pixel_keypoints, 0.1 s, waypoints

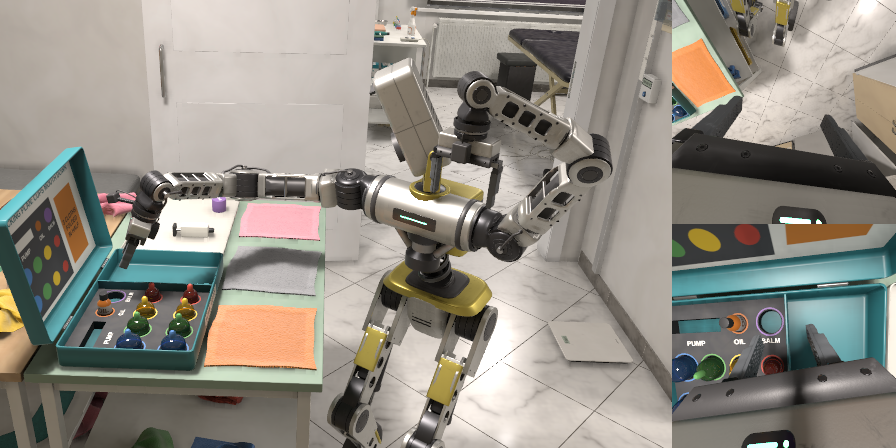R -527 82 1688, -45 83 32, -16 -43 89, 60. L 252 -61 1342, -5 90 43, 82 28 -49, 110. Base. Camera 955, 5 -90 -43

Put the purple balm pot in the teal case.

R318475526300544526304523525 L632367500654466500595440500 B500500500
